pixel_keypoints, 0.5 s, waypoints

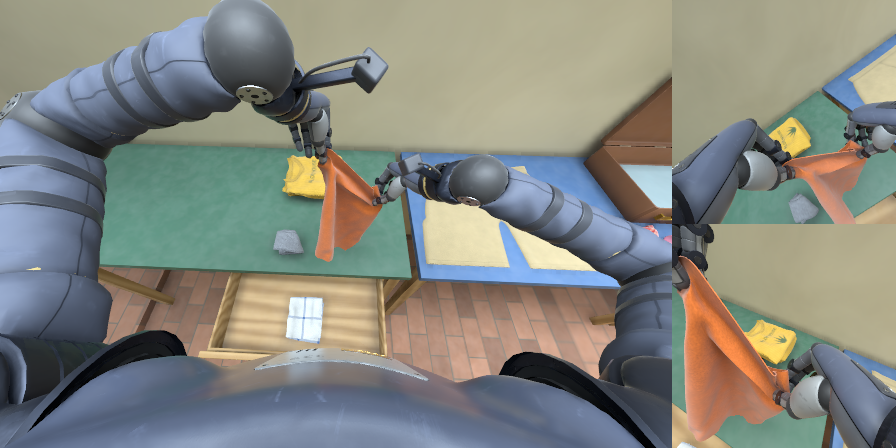R 94 -58 519, -46 50 74, -10 -85 51, 0, tips 16 41 124, 21 55 126, 4 55 125, -13 49 122, -27 51 109. L -23 -129 410, 11 54 84, -13 84 -52, 0, tips 15 -40 126, 22 -51 126, 4 -51 126, -13 -47 122, -27 -49 109. Base. Head 3 58. Camera 1526, 0 -53 -85

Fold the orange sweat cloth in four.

R574415513537471506535458513t501511496i499493497m500497499r500500500l500500500 L477269452488387465489376465t501481493i498510497m500505498r500500500l500500500 B500500500 E499500
